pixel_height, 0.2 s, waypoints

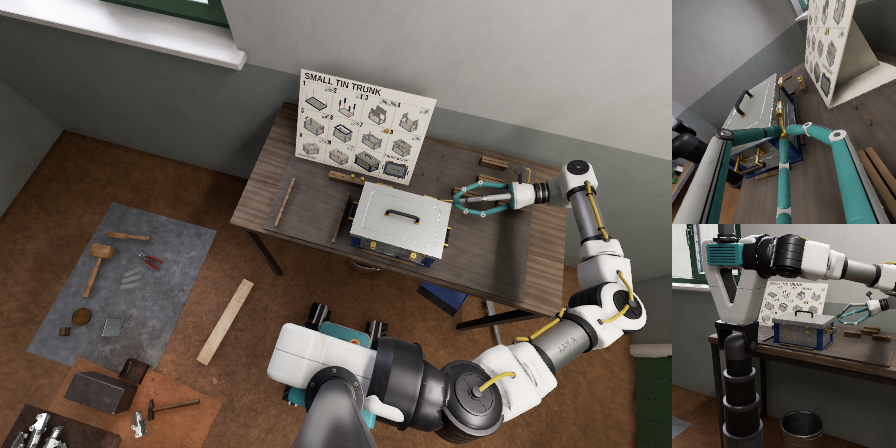R 363 917 429, -93 35 6, 35 85 40, 8, tips 0 -11 199, 9 5 199, -8 5 199. Base. Camera 1050, -1 93 36, 100 1 0

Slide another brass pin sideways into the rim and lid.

R454201130501503506492t500507498i490494496m511495496 B500500500
